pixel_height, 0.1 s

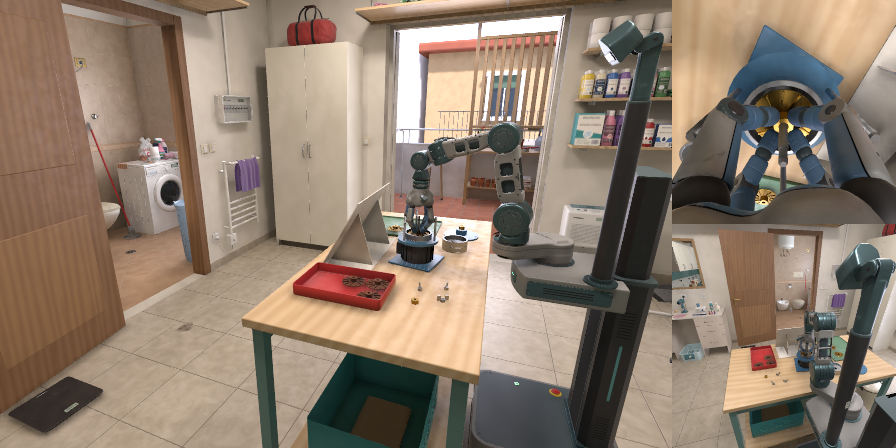R 315 446 1384, 0 100 0, -66 0 75, 19, tips 0 -20 156, 19 0 157, 0 18 157, -19 0 157. Base. Camera 585, 0 29 96, 100 1 0

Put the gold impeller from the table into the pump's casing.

R417229130500500500485t500506497i488502495m499490496r511502495 B500500500
